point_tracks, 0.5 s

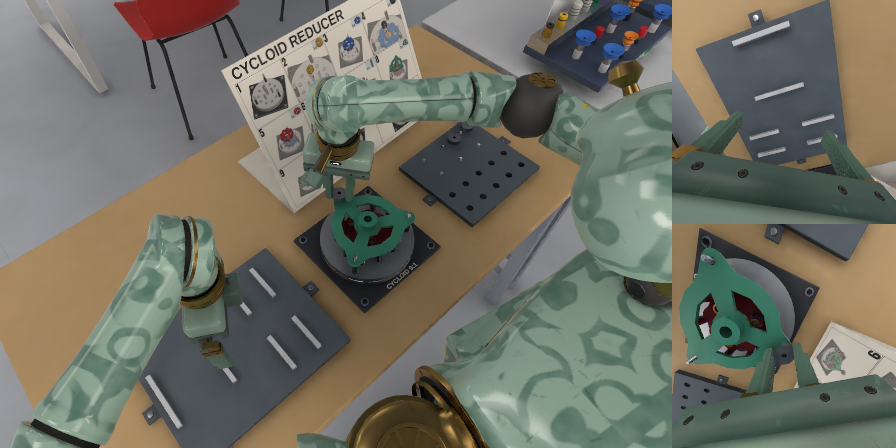R 6 -58 834, 2 55 83, -98 -16 13, 25. L -169 145 674, 1 55 83, -20 -82 54, 110. Base. Camera 754, -2 -56 -83
0: (337.5, 145.5, 0.734)
1: (350.8, 193.0, 0.831)
2: (326.4, 189.3, 0.837)
10: (199.2, 285.4, 0.574)
11: (217.8, 282.1, 0.709)
12: (223.3, 364.2, 0.639)
base: (0.000, 0.000, 0.000)

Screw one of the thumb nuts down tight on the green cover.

0: (337.1, 145.9, 0.735)
1: (341.3, 200.0, 0.824)
2: (335.6, 183.3, 0.846)
10: (198.9, 285.3, 0.575)
11: (217.6, 282.1, 0.710)
12: (223.1, 364.1, 0.639)
